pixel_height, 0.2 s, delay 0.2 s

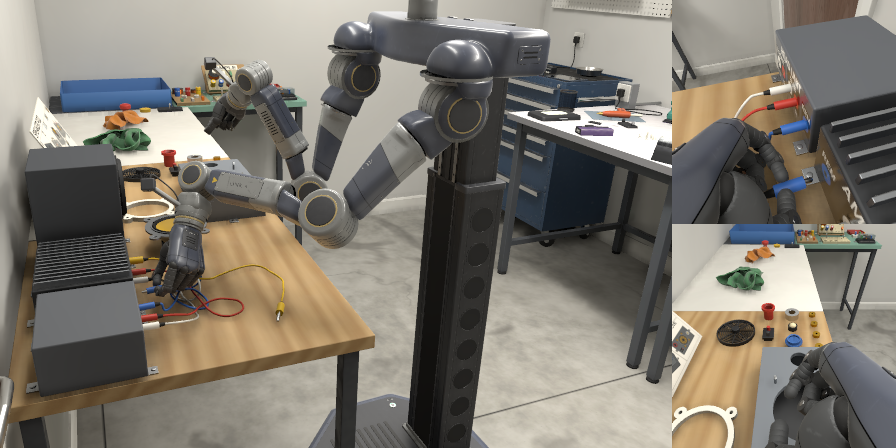R -326 393 1572, -58 82 -4, -7 0 100, 12, tips 18 28 107, 17 66 108, 6 44 74, -10 40 66, -21 39 60. L -332 581 1051, -50 85 -14, -43 -10 90, 1, tips 18 -34 106, 19 -56 108, 6 -44 64, -10 -42 57, -21 -41 52. Base. Camera 613, 1 38 93, 100 -3 0

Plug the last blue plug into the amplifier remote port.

R206131220500500500501t500500500i500500500m500500500r500500500l500501500 L149292034499509505499t499496498i501505497m500500500r500500500l501500500 B500500500
